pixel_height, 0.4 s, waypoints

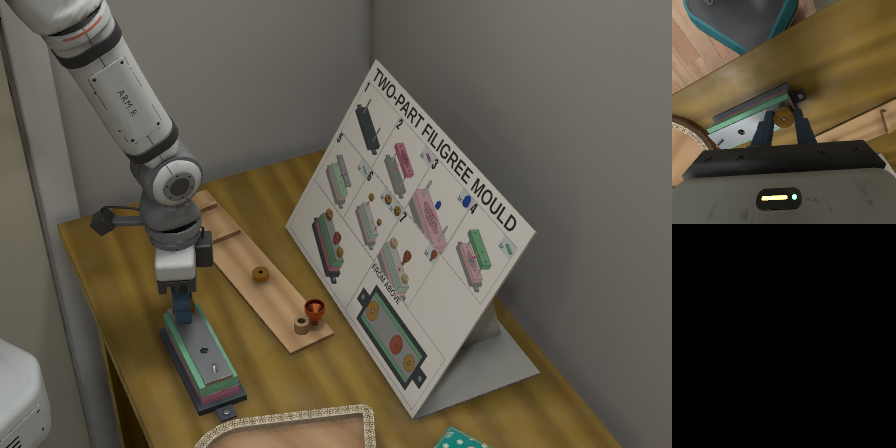R -204 1030 1055, 0 100 0, -9 0 100, 28. Base. Camera 1093, 0 65 76, 100 0 0

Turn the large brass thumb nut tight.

R182303062500604500472 B500500500
